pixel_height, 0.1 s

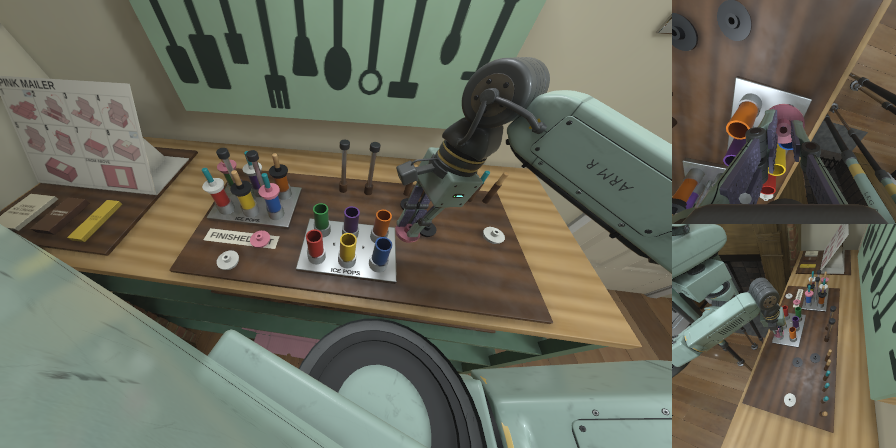R 153 354 275, -18 98 -3, 16 0 -99, 15. Base. Head 26 52. Camera 514, 0 79 62, 100 0 0

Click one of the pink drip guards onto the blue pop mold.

R402227165498500508485
